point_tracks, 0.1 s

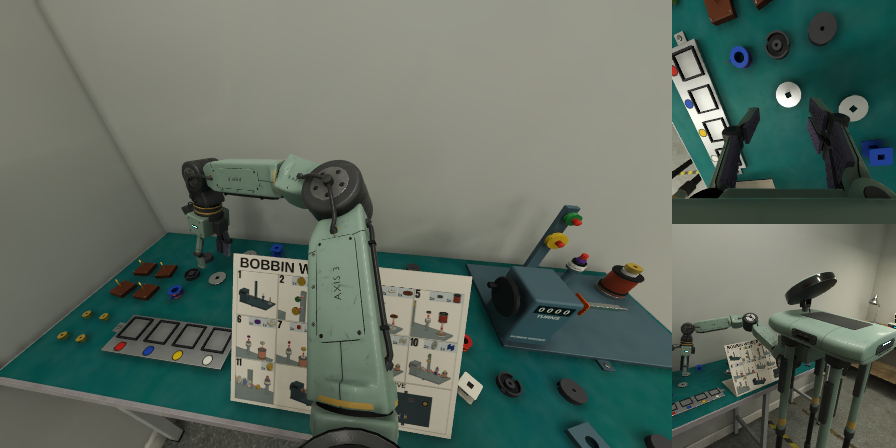R -353 91 645, -19 85 50, 39 -40 83, 62. Base. Camera 553, 0 -81 -58
0: (208.6, 219.1, 0.585)
1: (199.6, 262.5, 0.610)
2: (223.6, 247.7, 0.679)
base: (0.000, 0.000, 0.000)

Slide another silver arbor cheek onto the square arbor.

0: (198.6, 222.0, 0.583)
1: (196.3, 265.4, 0.617)
2: (220.9, 248.7, 0.680)
